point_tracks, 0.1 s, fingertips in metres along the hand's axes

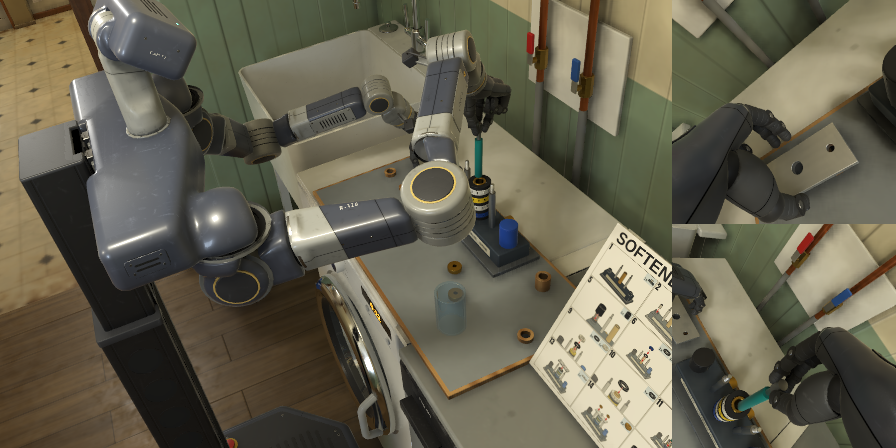R 275 -188 1269, 15 76 63, 61 -57 55, 3, tips 16 38 124, 25 57 126, 6 54 125, -10 43 56, -22 42 51. L 230 -159 1597, 14 75 64, -91 35 -21, 62, tips 15 -8 124, 24 -85 126, 7 -85 126, -10 -40 66, -21 -39 60. Base. Camera 1839, -15 -75 -64
0: (477.1, 68.7, 1.193)
1: (474.8, 128.2, 1.263)
2: (480.6, 122.4, 1.275)
3 thumb: (0.016, 0.038, 0.124)
4 index: (0.025, 0.057, 0.126)
5 middle: (0.006, 0.054, 0.125)
6 ring: (-0.010, 0.043, 0.056)
7 little: (-0.022, 0.042, 0.051)
10: (427.1, 114.6, 1.520)
11: (414.7, 162.7, 1.588)
12: (444.6, 151.7, 1.605)
13 thumb: (0.015, -0.008, 0.124)
14 index: (0.024, -0.085, 0.126)
15 middle: (0.007, -0.085, 0.126)
16 ring: (-0.010, -0.040, 0.066)
17 little: (-0.021, -0.039, 0.060)
base: (0.000, 0.000, 0.000)

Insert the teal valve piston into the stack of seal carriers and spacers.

0: (477.0, 73.5, 1.197)
1: (475.1, 131.9, 1.269)
2: (480.2, 126.7, 1.280)
3 thumb: (0.016, 0.048, 0.121)
4 index: (0.023, 0.050, 0.124)
5 middle: (0.006, 0.050, 0.123)
7 little: (-0.021, 0.042, 0.051)
10: (427.3, 114.7, 1.519)
11: (414.9, 162.8, 1.588)
12: (444.7, 151.8, 1.604)
